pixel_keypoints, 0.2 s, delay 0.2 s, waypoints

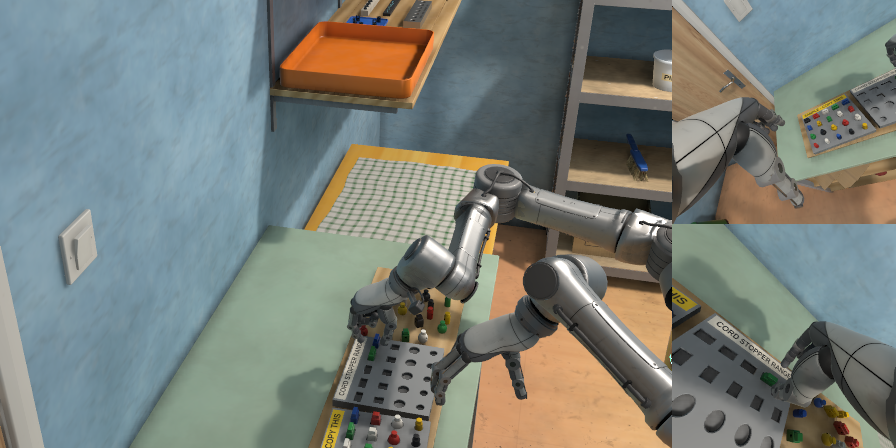R 74 231 1780, 6 80 59, -97 -10 23, 16, tips 15 28 134, 16 75 135, 7 46 75, -11 45 68. L 219 248 1339, 0 86 50, 100 1 -2, 104, tips 9 10 133, 25 -112 135, 6 -113 135, -11 -113 131. Base. Camera 1164, 1 -86 -50

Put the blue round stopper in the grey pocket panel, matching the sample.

R550571538555640536542643527t500500500i500498500m500502505r500499503 L649647500683743500602741500 B500500500
